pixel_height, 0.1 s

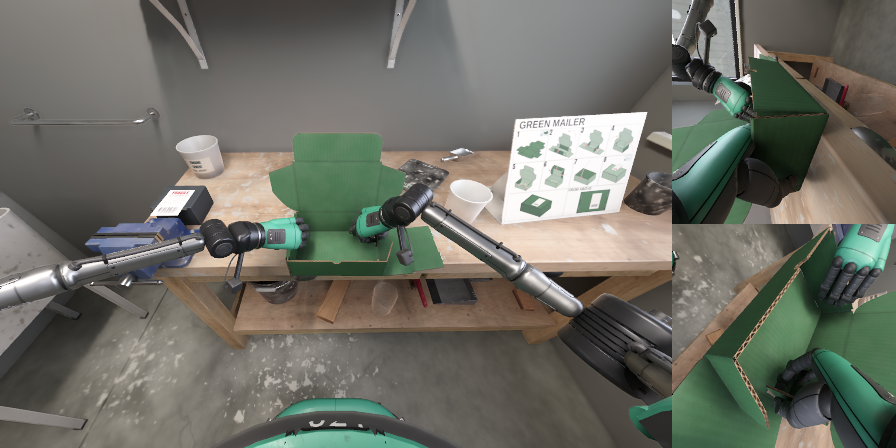R 113 479 417, 33 85 41, -94 27 20, 18, tips 15 41 123, 24 53 121, 3 94 124, -12 88 122, -27 70 109. L -110 471 409, 8 69 72, -100 5 6, 5, tips 18 -35 124, 21 -56 124, 4 -55 126, -12 -56 121, -26 -57 109. Base. Head 0 43. Camera 503, 0 71 70, 100 0 0

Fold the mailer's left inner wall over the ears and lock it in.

R376240007496500495485t503522490i496486492m506505502r500500500l500500500 L295238021502500500495t494491497i499500500m501508496r500501499l500500500 B500500500
